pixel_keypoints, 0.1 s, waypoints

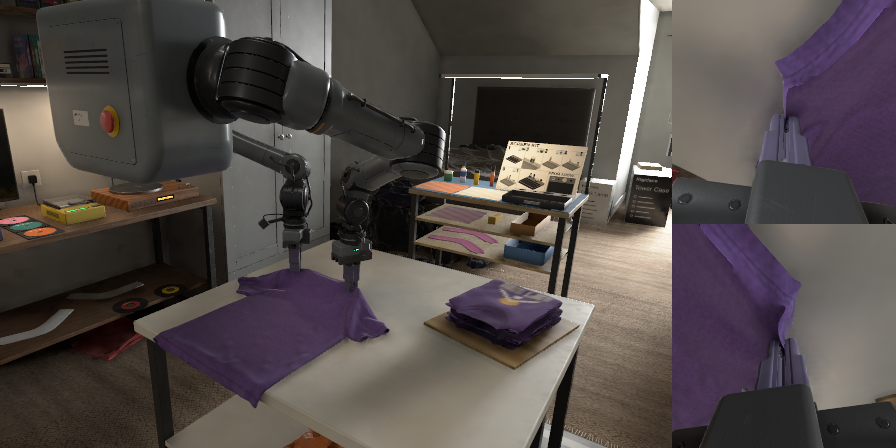R 40 161 1236, -1 96 28, 88 -12 45, 4. L -117 124 1354, -2 96 29, -15 28 -95, 2. Base. Camera 577, 1 -96 -29

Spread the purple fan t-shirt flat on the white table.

R518540519512603517522601520 L462516518462577514463572520 B500500500
